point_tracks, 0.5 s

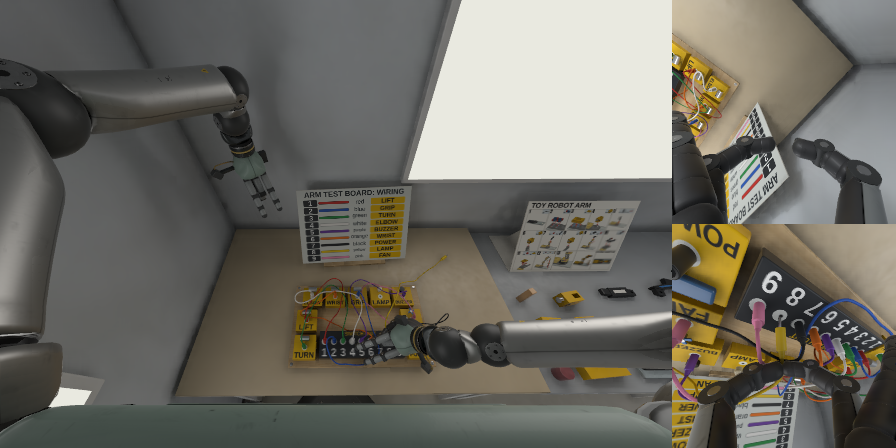R 149 317 674, -37 26 89, -78 44 -45, 0, tips 0 -9 130, 23 104 128, 0 5 132, -23 103 128. L -238 -92 694, 1 65 76, -57 -62 54, 16, tips 0 18 129, 23 -103 129, 0 -16 131, -23 -103 129. Base. Head 0 49. Camera 803, 0 -66 -75
0: (411.2, 335.6, 0.567)
1: (386.8, 326.2, 0.679)
2: (382.3, 330.5, 0.670)
3: (0.000, -0.009, 0.130)
4: (0.023, 0.104, 0.128)
5: (0.000, 0.005, 0.132)
6: (-0.023, 0.103, 0.128)
10: (246.1, 159.7, 0.603)
11: (255.8, 190.2, 0.704)
12: (260.3, 196.6, 0.684)
13: (0.000, 0.018, 0.129)
14: (0.023, -0.103, 0.129)
15: (0.000, -0.016, 0.131)
16: (-0.023, -0.103, 0.129)
base: (0.000, 0.000, 0.000)
head: (0.001, 0.851)

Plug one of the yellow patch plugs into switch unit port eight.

0: (408.9, 335.7, 0.576)
1: (385.1, 326.3, 0.688)
2: (380.6, 330.6, 0.679)
3: (0.000, 0.000, 0.124)
5: (0.000, -0.010, 0.122)
10: (246.1, 159.7, 0.603)
11: (255.8, 190.1, 0.704)
12: (260.3, 196.6, 0.684)
head: (0.004, 0.851)
